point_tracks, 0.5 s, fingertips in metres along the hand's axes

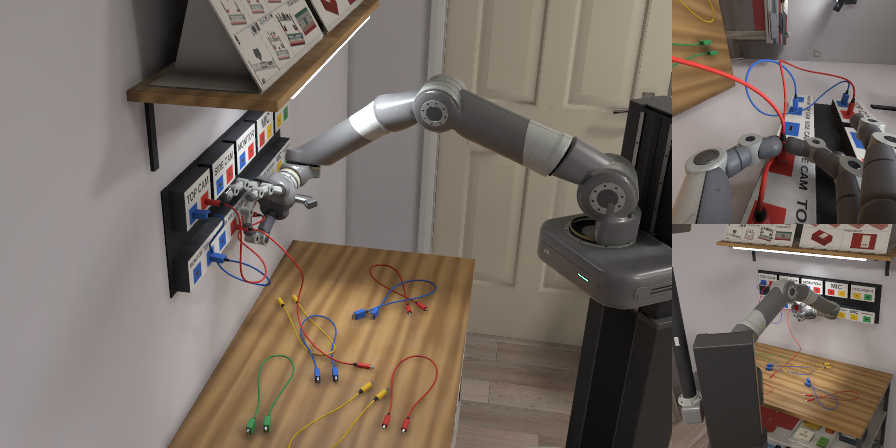R -194 9 1746, -41 56 -72, -7 -81 -59, 2, tips 0 -15 158, 30 94 176, 0 11 161, -30 81 178. Base. Camera 1852, 1 -91 -42
0: (271.4, 197.3, 1.832)
1: (246.2, 231.2, 1.752)
2: (244.8, 222.9, 1.739)
3 thumb: (0.000, -0.015, 0.158)
4 index: (0.030, 0.094, 0.176)
5 middle: (0.000, 0.011, 0.161)
6 ring: (-0.030, 0.081, 0.178)
base: (0.000, 0.000, 0.000)

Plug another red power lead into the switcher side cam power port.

0: (268.2, 196.0, 1.837)
1: (242.2, 229.1, 1.757)
2: (240.9, 221.7, 1.745)
3 thumb: (0.000, 0.005, 0.145)
4 index: (0.030, 0.095, 0.176)
5 middle: (0.000, -0.020, 0.137)
base: (0.000, 0.000, -0.001)
